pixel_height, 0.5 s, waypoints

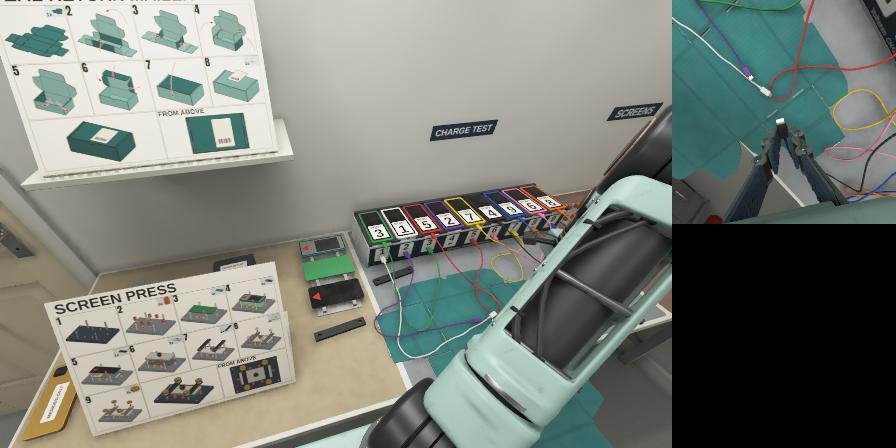R 522 595 416, 0 100 1, 15 -1 99, 15. Base. Camera 699, 0 65 76, 100 0 0

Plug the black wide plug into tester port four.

R490260106500578500485 B500500500
